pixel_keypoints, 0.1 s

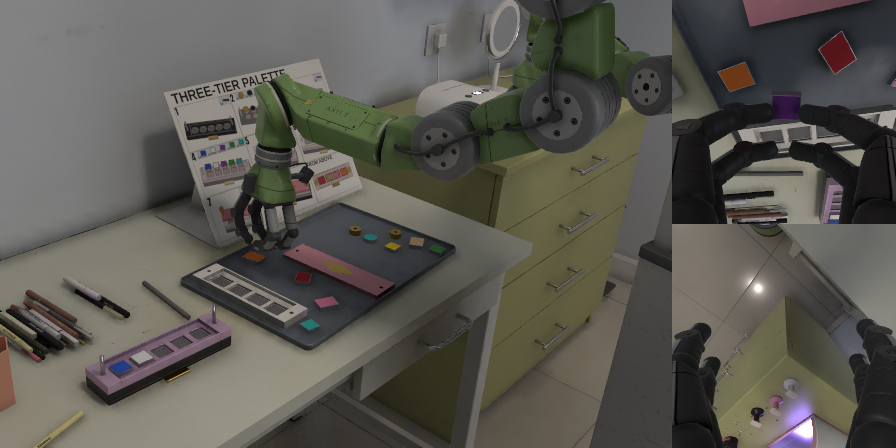R 392 -189 1603, -7 90 44, -100 -5 -5, 126, tips 18 -74 147, 18 74 147, -18 74 147, -18 -74 147. L -129 38 1334, -16 92 36, 65 38 -66, 18, tips 18 18 131, 18 -16 131, -18 -13 129, -18 12 129. Base. Camera 695, 6 -90 -44

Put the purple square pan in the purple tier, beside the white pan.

R699276500 L417438462413543467405535460t500498499i500504499m500500500r500500500 B500500500
